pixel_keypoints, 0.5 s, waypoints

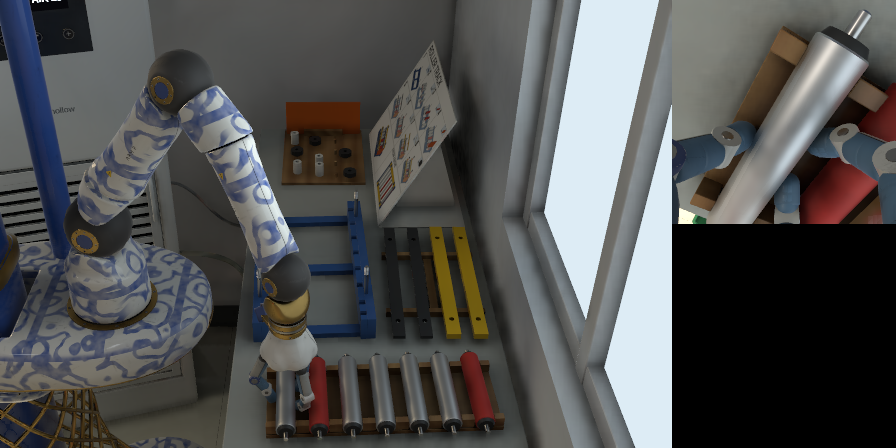R -77 286 1421, 0 82 57, 100 -2 4, 36, tips 0 -29 146, 20 14 145, -19 14 145. Base. Camera 1071, 0 -82 -57

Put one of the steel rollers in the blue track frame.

R452610498442692500466693497t500509497i494494497m507494497 B500500500
